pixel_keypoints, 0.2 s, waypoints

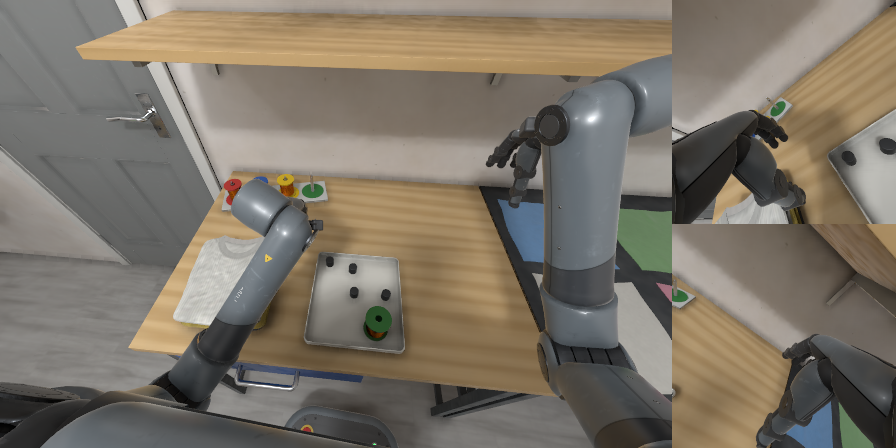R 325 -85 486, 0 66 75, 15 -74 65, 96, tips 17 -13 122, 29 106 123, 6 107 125, -18 107 121. L -95 23 616, 0 66 75, -7 75 -66, 71, tips 17 -3 123, 28 -91 125, 6 -91 124, -13 -40 66. Base. Head 9 49. Camera 1401, 0 -66 -75

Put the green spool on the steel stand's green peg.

R706342500 L466474461469552465475506468t500500500i500500500m500501500r500500500 B500500500 E501500
